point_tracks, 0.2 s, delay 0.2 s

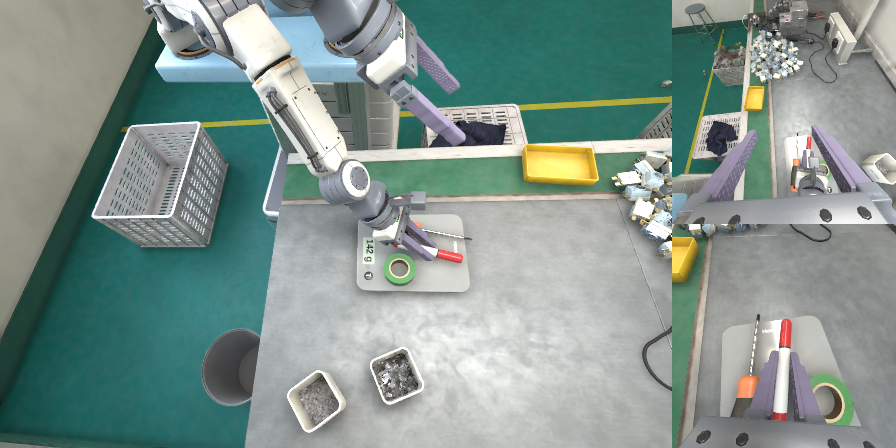R 185 52 665, 70 49 52, -32 87 -39, 16. L 150 -150 430, 75 35 56, -8 89 -44, 80. Camera 669, -13 -44 -89
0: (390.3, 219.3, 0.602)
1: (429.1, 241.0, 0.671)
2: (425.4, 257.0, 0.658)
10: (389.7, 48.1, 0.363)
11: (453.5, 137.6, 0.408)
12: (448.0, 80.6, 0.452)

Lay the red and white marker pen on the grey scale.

0: (390.3, 219.4, 0.603)
1: (428.3, 244.5, 0.669)
2: (426.2, 253.4, 0.661)
